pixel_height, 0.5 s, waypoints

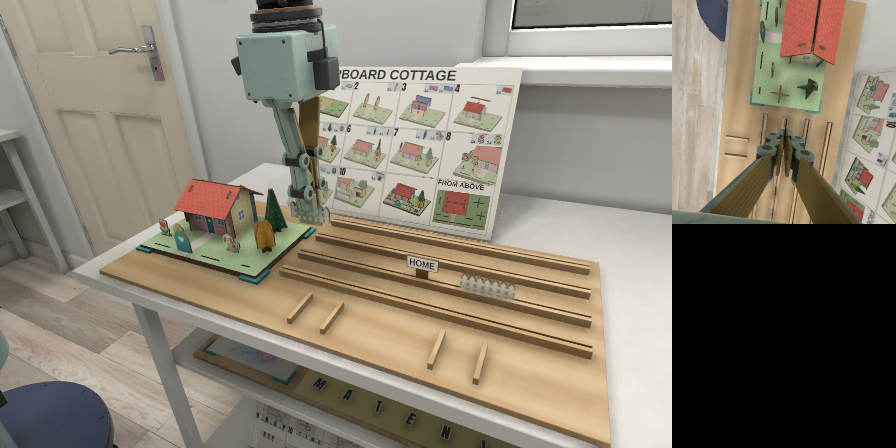R -58 266 572, 2 100 0, 46 -1 89, 2. Base. Camera 382, -3 47 88, 100 6 0

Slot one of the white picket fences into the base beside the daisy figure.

R239178147500500501498 B500500500
